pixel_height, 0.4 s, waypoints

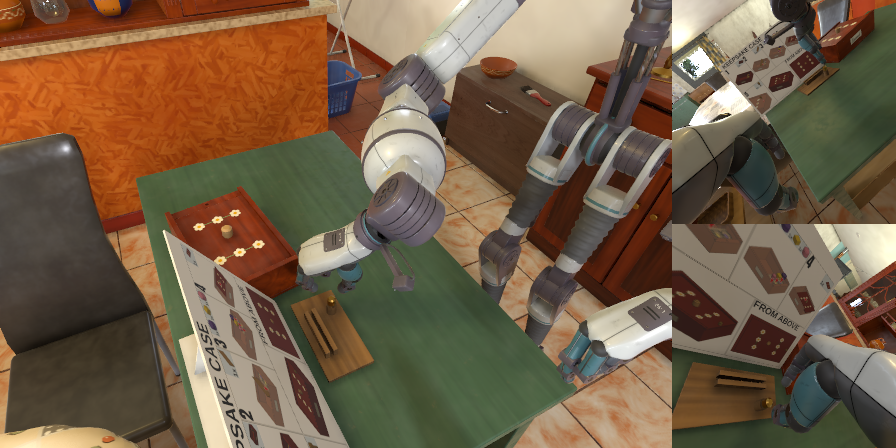R -14 606 506, 1 97 26, -100 -1 7, 19, tips 21 31 153, 23 86 155, 9 55 93. L 386 590 333, 0 100 0, 96 0 28, 33, tips 21 -21 153, 22 -95 154, 9 -54 93. Base. Camera 695, 0 67 74, 100 0 0

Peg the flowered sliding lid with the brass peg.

R328286085500500500499t500500500i500500500m500500500 L590366105500500500499t500501501i500501500m500500500 B500500500
